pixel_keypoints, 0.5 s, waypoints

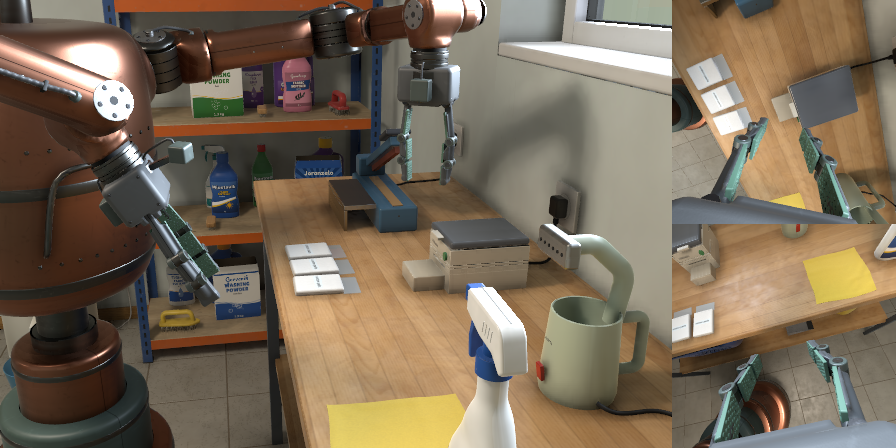R -182 74 928, 50 78 37, 17 33 -93, 80. L 160 -95 1189, 1 94 33, 90 13 -41, 58. Camera 524, 0 -94 -33

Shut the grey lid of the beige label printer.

R317476499 L590316499615421496562412503
